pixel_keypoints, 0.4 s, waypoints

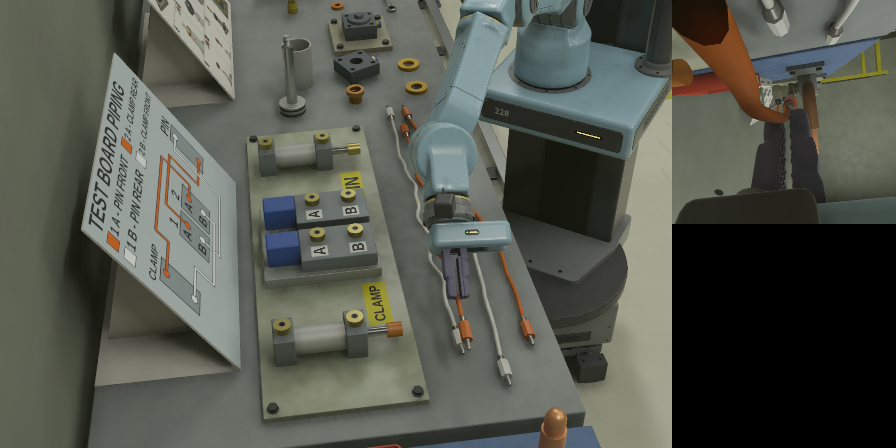R 157 85 1194, 6 94 -32, 100 -4 6, 5. Base. Camera 909, -5 -78 -63

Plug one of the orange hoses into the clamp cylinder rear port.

R571425512553541502566548506 B500500500
